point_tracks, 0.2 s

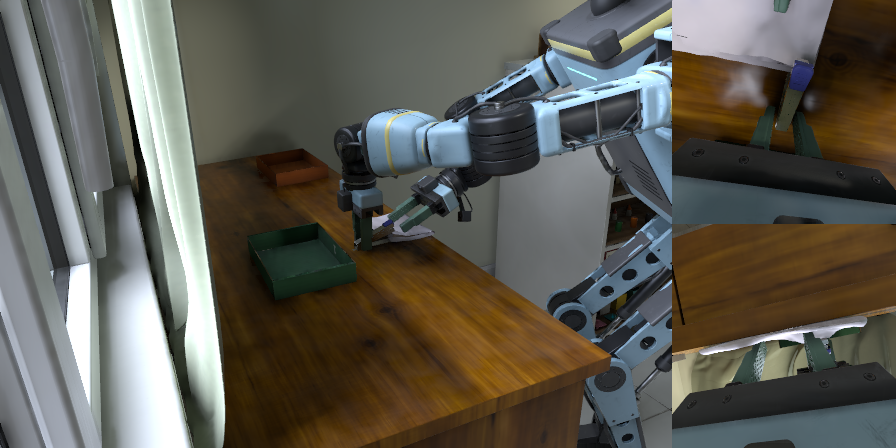R 140 -6 1237, -80 58 -11, 36 34 -87, 50. L 55 35 1152, 6 92 39, 36 34 -87, 26. Base. Camera 492, -6 -92 -38
0: (441.6, 188.9, 1.250)
1: (391.7, 215.2, 1.267)
2: (406.3, 225.8, 1.206)
10: (359.2, 184.6, 1.105)
11: (366.5, 244.1, 1.132)
12: (357.6, 235.9, 1.172)
base: (0.000, 0.000, 0.000)

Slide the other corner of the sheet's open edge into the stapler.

0: (441.1, 189.7, 1.251)
1: (391.5, 216.2, 1.269)
2: (405.9, 226.8, 1.209)
10: (359.2, 185.1, 1.105)
11: (368.0, 245.9, 1.126)
12: (356.3, 235.1, 1.178)
